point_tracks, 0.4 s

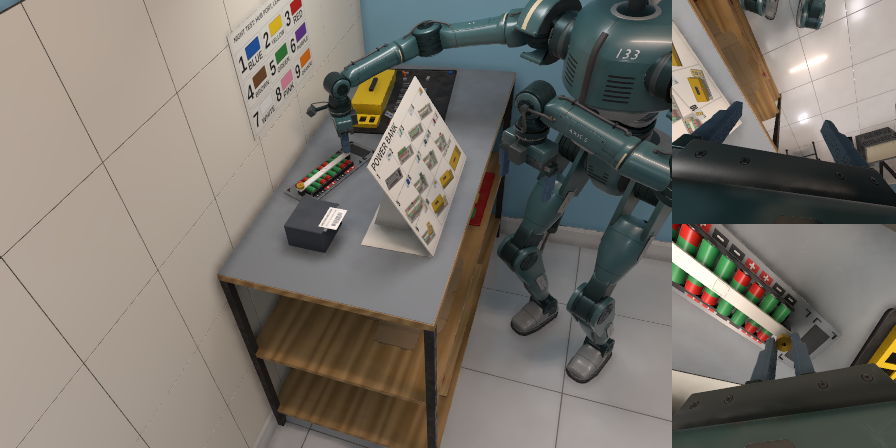R 29 -238 1704, 13 72 68, -18 -66 73, 21. L 417 -92 1233, 13 72 68, 55 52 -66, 110. Base. Camera 1044, -13 -72 -68
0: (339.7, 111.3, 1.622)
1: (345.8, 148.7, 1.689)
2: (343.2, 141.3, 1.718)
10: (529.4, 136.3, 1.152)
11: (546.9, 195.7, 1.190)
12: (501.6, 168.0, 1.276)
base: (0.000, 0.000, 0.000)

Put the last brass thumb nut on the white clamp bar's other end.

0: (339.4, 112.4, 1.626)
1: (345.4, 149.3, 1.694)
2: (343.2, 143.0, 1.720)
